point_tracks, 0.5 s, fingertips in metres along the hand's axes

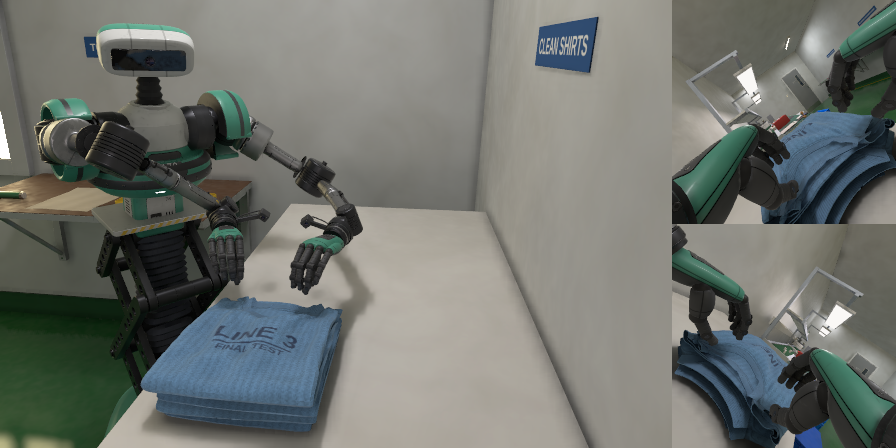R -218 115 1131, 16 94 -30, 21 -33 -92, 31, tips 15 24 124, 21 70 126, 4 70 125, -13 71 122, -27 72 109. L -73 132 1096, -28 92 -26, 35 35 87, 31, tips 15 -24 124, 21 -70 125, 4 -70 125, -13 -70 122, -28 -73 109. Base. Camera 589, 0 -95 -32
0: (231.1, 224.1, 1.167)
1: (236.0, 277.7, 1.155)
2: (236.7, 272.4, 1.108)
3 thumb: (0.015, 0.024, 0.124)
4 index: (0.021, 0.070, 0.126)
5 middle: (0.004, 0.070, 0.125)
6 ring: (-0.013, 0.071, 0.122)
7 little: (-0.027, 0.072, 0.109)
10: (317.1, 232.5, 1.127)
11: (305.6, 287.3, 1.118)
12: (295.7, 281.3, 1.074)
13 thumb: (0.015, -0.024, 0.124)
14 index: (0.021, -0.070, 0.125)
15 middle: (0.004, -0.070, 0.125)
16 ring: (-0.013, -0.070, 0.122)
17 little: (-0.028, -0.073, 0.109)
base: (0.000, 0.000, 0.000)

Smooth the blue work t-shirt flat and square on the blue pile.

0: (231.1, 224.1, 1.167)
1: (236.0, 277.8, 1.155)
2: (236.7, 272.5, 1.108)
4 index: (0.022, 0.069, 0.125)
6 ring: (-0.013, 0.070, 0.122)
10: (306.1, 240.5, 1.125)
11: (293.2, 295.2, 1.117)
12: (281.8, 289.3, 1.074)
